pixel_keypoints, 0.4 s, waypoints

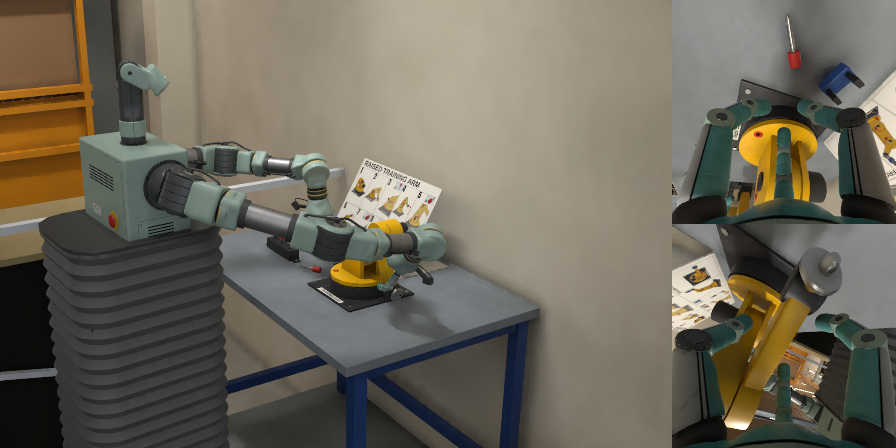R 130 123 2381, -44 33 84, -84 17 -51, 80, tips 0 -48 147, 42 24 147, -42 24 147. L -38 61 2642, 10 94 32, 10 -33 94, 36, tips 0 26 147, 22 -13 147, -22 -13 147. Base. Camera 1059, 1 -94 -34

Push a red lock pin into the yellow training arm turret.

R569546500562560501530571499t500500500i499500500m500500500 L479489523478540521480548525t500500500i500500500m500500500
